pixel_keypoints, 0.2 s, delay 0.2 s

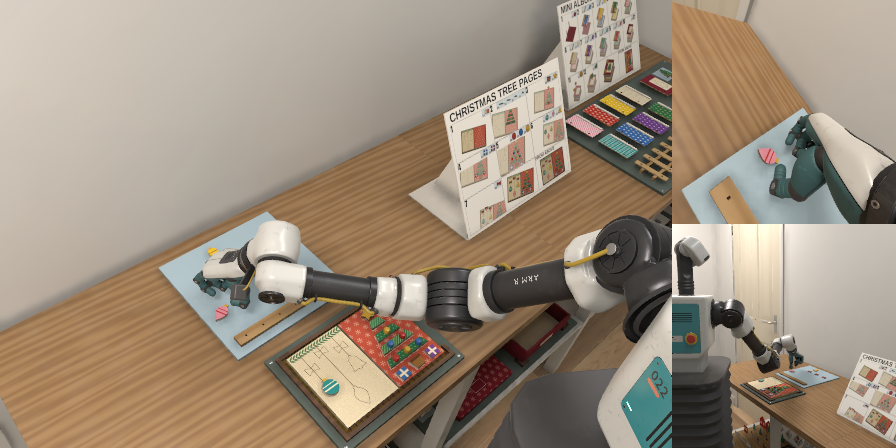R -217 147 1204, -9 70 71, -92 -34 22, 19, tips 17 23 107, 17 71 108, 6 44 74, -10 41 66, -22 40 59. Base. Camera 1008, 9 -70 -71

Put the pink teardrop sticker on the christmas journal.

R383571508395636507376624508t499500500i500501500m500500499r500500500l500500500 B500500500
